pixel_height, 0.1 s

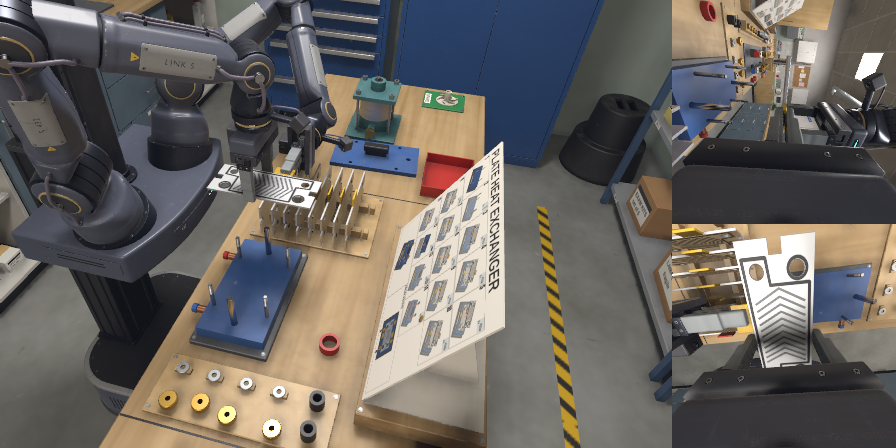R -124 537 702, 0 100 0, -25 0 -97, 79. L -74 546 746, -24 0 -97, 0 -100 0, 3. Base. Camera 756, 3 67 74, 100 -4 0

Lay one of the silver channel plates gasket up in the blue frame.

R258180219500500500490 L286171210500500500513 B500500500
